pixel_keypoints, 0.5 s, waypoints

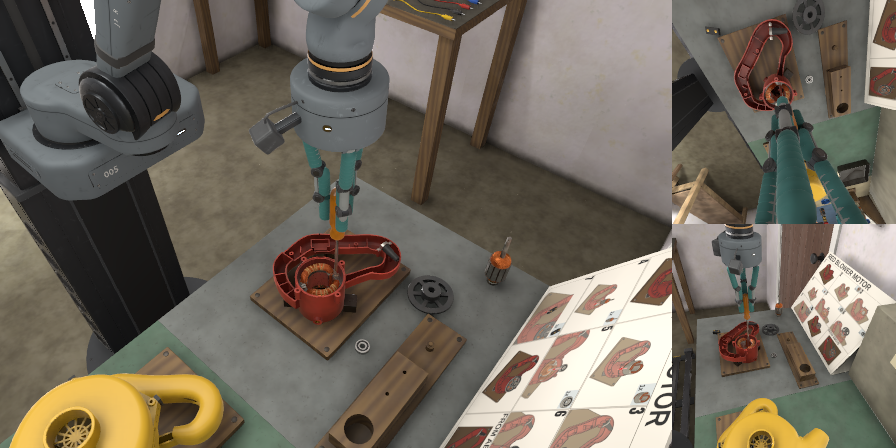R 3 -15 646, -1 68 73, 97 18 -16, 18. Camera 670, 2 -68 -73

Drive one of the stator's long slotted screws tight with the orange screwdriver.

R503370503499471512504495490
